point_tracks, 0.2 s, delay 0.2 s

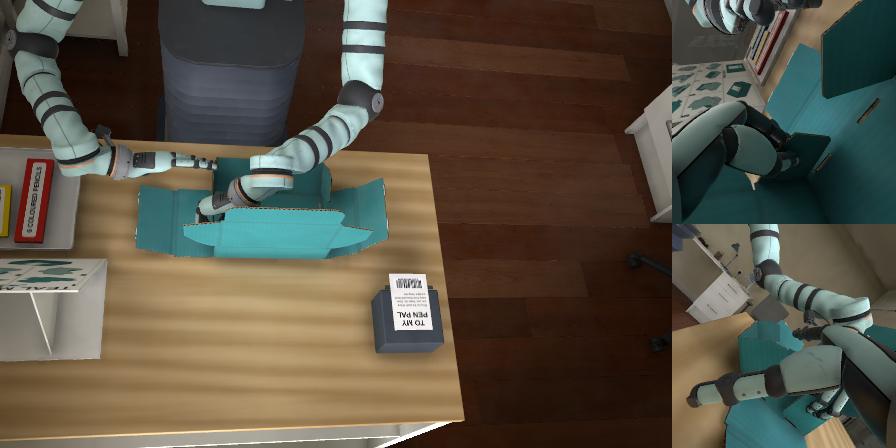R -306 -94 1268, 38 35 85, 92 -20 -33, 81, tips 61 -17 89, 21 109 93, 4 128 87. L -240 10 1254, -17 64 75, 98 2 21, 0, tips 13 -34 104, 18 -44 105, 3 -43 105. Base. Camera 1221, 19 -41 -89
0: (142.5, 148.1, 1.166)
1: (160.0, 181.3, 1.285)
2: (202.8, 169.8, 1.252)
3: (0.061, -0.017, 0.089)
4: (0.021, 0.109, 0.093)
5: (0.004, 0.128, 0.087)
10: (214.2, 186.6, 1.163)
11: (217.7, 228.2, 1.256)
12: (207.3, 228.1, 1.251)
13: (0.013, -0.034, 0.104)
14: (0.018, -0.044, 0.105)
15: (0.003, -0.043, 0.105)
base: (0.000, 0.000, 0.000)

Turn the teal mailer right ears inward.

0: (156.7, 151.9, 1.188)
1: (172.6, 184.1, 1.306)
2: (215.0, 172.9, 1.273)
3: (0.073, -0.014, 0.081)
4: (0.022, 0.115, 0.087)
5: (0.004, 0.129, 0.085)
10: (216.1, 186.1, 1.171)
11: (219.5, 226.9, 1.264)
12: (209.0, 226.7, 1.260)
13: (0.021, -0.062, 0.089)
14: (0.016, -0.027, 0.095)
15: (0.004, -0.033, 0.100)
